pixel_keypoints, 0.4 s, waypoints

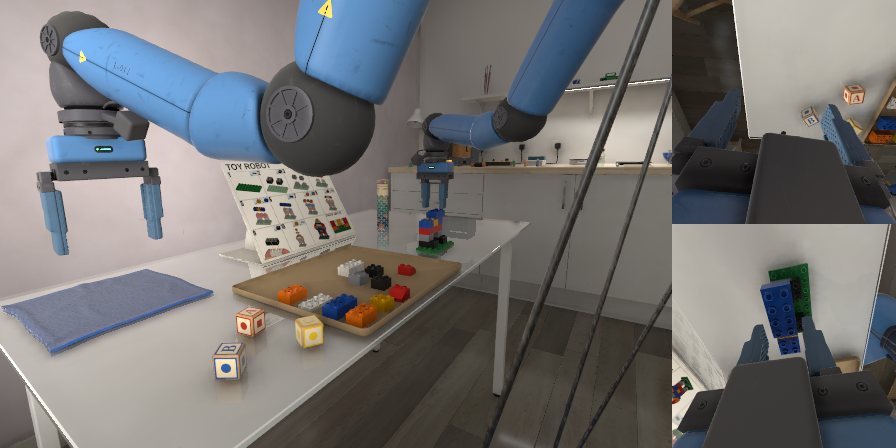R 291 -60 1082, 2 98 19, 78 10 -61, 41. L -287 15 464, 3 98 18, 71 -15 69, 94. Base. Camera 276, -3 -98 -19

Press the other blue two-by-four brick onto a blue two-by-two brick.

R580406378570474382591476378 L262373499
